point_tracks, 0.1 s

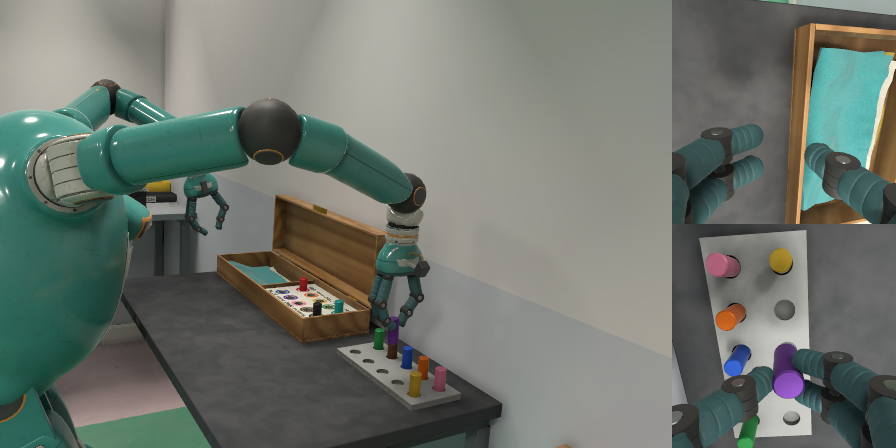R 109 175 1123, -6 98 21, -88 5 -48, 10, tips 0 -14 145, 12 14 146, -12 13 147. L -337 7 1640, 16 94 31, 86 -29 41, 26, tips 0 22 145, 12 -21 146, -12 -21 147. Base. Camera 508, 6 -98 -19
0: (399.4, 255.1, 1.098)
1: (401.0, 317.2, 1.130)
2: (387.4, 319.2, 1.116)
3: (0.000, -0.014, 0.145)
4: (0.012, 0.014, 0.146)
5: (-0.012, 0.013, 0.147)
10: (199.1, 182.8, 1.603)
11: (217.5, 223.2, 1.649)
12: (201.2, 228.2, 1.630)
13: (0.000, 0.022, 0.145)
14: (0.012, -0.021, 0.146)
15: (-0.012, -0.021, 0.147)
base: (0.000, 0.000, 0.000)

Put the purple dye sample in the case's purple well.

0: (389.4, 246.3, 1.122)
1: (388.9, 307.6, 1.152)
2: (380.0, 308.9, 1.142)
3: (0.000, -0.003, 0.141)
4: (0.012, 0.007, 0.144)
5: (-0.012, 0.003, 0.144)
10: (199.2, 182.8, 1.603)
11: (217.7, 223.2, 1.649)
12: (201.3, 228.2, 1.630)
14: (0.012, -0.022, 0.147)
